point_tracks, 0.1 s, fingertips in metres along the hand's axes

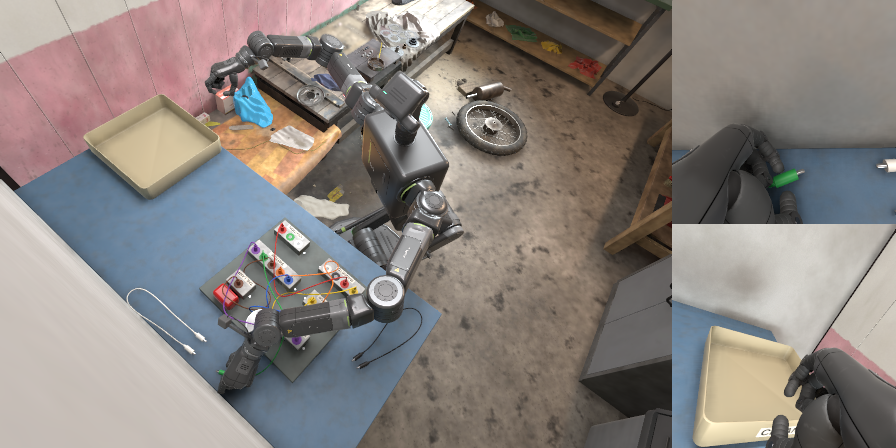R -408 -448 1287, -39 73 56, -80 3 -59, 11, tips 17 28 106, 18 66 108, 6 43 74, -10 40 66, -21 39 59. L -302 407 1010, -49 37 79, 23 -82 53, 11, tips 18 -28 107, 18 -65 108, 6 -43 74, -10 -40 66, -21 -39 60. Base. Camera 1103, 13 -51 -85
0: (225.7, 61.1, 1.220)
1: (222.5, 95.5, 1.297)
2: (213.7, 94.0, 1.278)
3 thumb: (0.017, 0.028, 0.106)
4 index: (0.018, 0.066, 0.108)
5 middle: (0.006, 0.043, 0.074)
6 ring: (-0.010, 0.040, 0.066)
7 little: (-0.021, 0.039, 0.059)
10: (237.2, 368.9, 0.916)
11: (226.9, 365.8, 1.018)
12: (222.5, 377.4, 1.002)
13 thumb: (0.018, -0.028, 0.107)
14 index: (0.018, -0.065, 0.108)
15 middle: (0.006, -0.043, 0.074)
16 ring: (-0.010, -0.040, 0.066)
17 little: (-0.021, -0.039, 0.060)
base: (0.000, 0.000, 0.000)

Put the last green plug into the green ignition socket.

0: (225.7, 61.2, 1.220)
1: (222.5, 95.5, 1.297)
2: (213.6, 93.9, 1.278)
3 thumb: (0.018, 0.028, 0.106)
4 index: (0.017, 0.066, 0.108)
7 little: (-0.021, 0.040, 0.059)
10: (237.3, 368.9, 0.918)
11: (227.1, 365.7, 1.021)
12: (222.7, 377.4, 1.004)
15 middle: (0.006, -0.043, 0.075)
